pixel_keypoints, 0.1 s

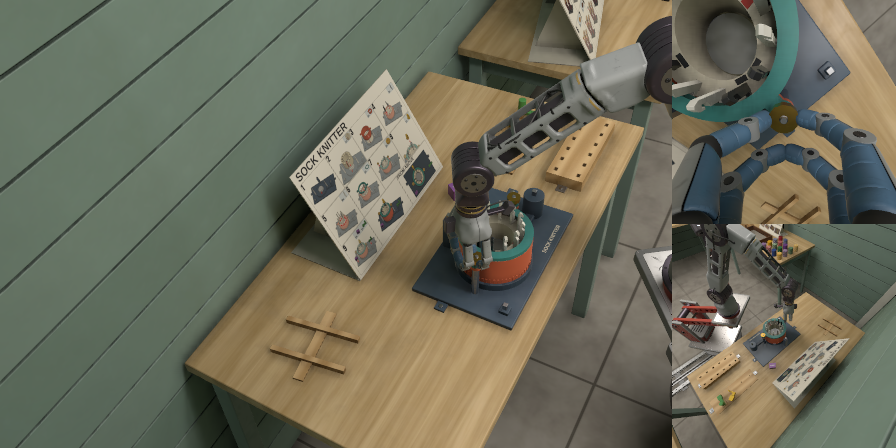R 274 71 1560, 10 68 72, 29 68 -68, 21, tips 18 -18 146, 18 19 146, -18 6 141, -18 -4 141. Camera 1335, -10 -68 -72

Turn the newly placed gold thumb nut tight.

R632490500627542497633557503t500502499i499496500m500498499r500502499
